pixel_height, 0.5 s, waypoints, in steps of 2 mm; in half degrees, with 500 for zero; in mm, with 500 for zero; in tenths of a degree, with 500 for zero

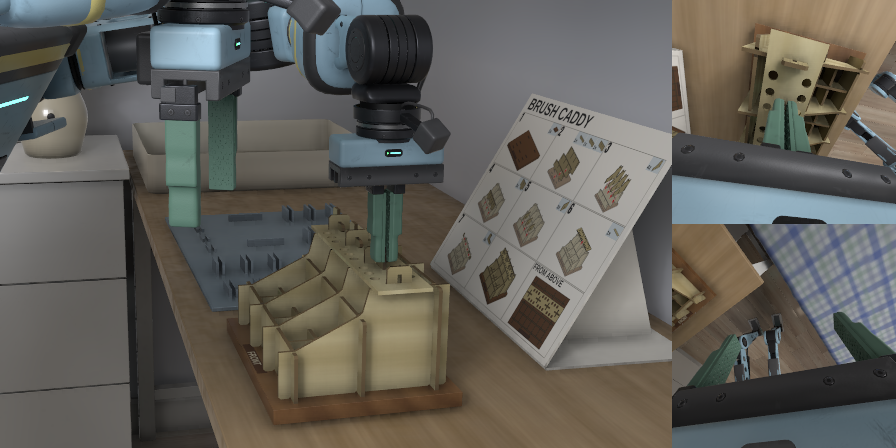R -93 158 733, 0 100 1, -10 1 -99, 110. L 56 285 1040, 1 100 -1, -96 0 -27, 3. Base. Camera 1200, 0 24 97, 100 -2 0

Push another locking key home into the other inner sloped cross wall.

R204189521499501499500 L380246457501500501497 B500500500
